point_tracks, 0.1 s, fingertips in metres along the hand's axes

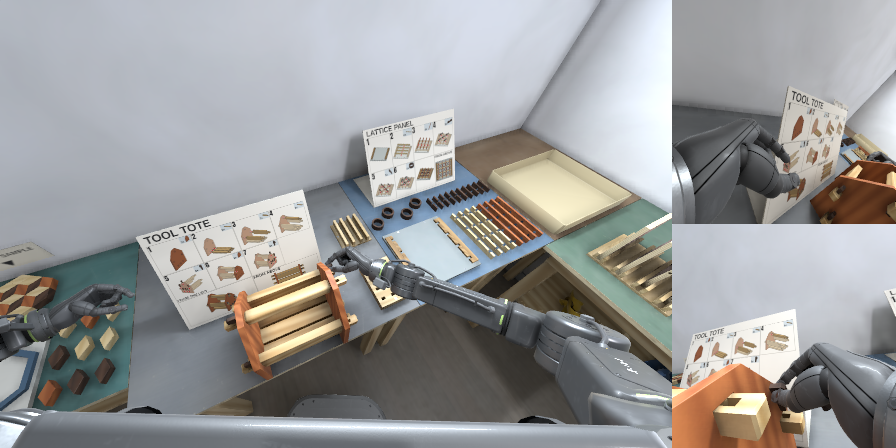R -15 114 654, -87 38 31, -27 -89 36, 0, tips 12 33 105, 14 48 106, 6 37 54, -8 34 49, -17 32 45. L -477 174 550, 94 16 29, 9 71 -69, 8, tips 12 -25 105, 13 -53 105, 5 -36 62, -8 -33 56, -18 -33 50. Base. Camera 737, 0 -63 -78
0: (370.3, 249.7, 0.617)
1: (330.3, 268.9, 0.650)
2: (328.4, 261.7, 0.657)
3 thumb: (0.012, 0.033, 0.105)
4 index: (0.014, 0.048, 0.106)
5 middle: (0.006, 0.037, 0.054)
6 ring: (-0.008, 0.034, 0.049)
7 little: (-0.017, 0.032, 0.045)
10: (56.5, 295.8, 0.516)
11: (120.9, 305.7, 0.541)
12: (127.1, 294.3, 0.560)
13 thumb: (0.012, -0.025, 0.105)
14 index: (0.013, -0.053, 0.105)
15 middle: (0.005, -0.036, 0.062)
16 ring: (-0.008, -0.033, 0.056)
17 little: (-0.018, -0.033, 0.050)
base: (0.000, 0.000, 0.000)

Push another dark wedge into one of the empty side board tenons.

0: (370.8, 252.3, 0.615)
1: (330.3, 269.7, 0.651)
2: (328.7, 262.5, 0.658)
3 thumb: (0.014, 0.045, 0.100)
4 index: (0.016, 0.037, 0.102)
5 middle: (0.006, 0.037, 0.055)
10: (56.4, 295.9, 0.516)
11: (120.8, 305.6, 0.541)
12: (127.0, 294.3, 0.560)
13 thumb: (0.012, -0.025, 0.104)
16 ring: (-0.008, -0.033, 0.055)
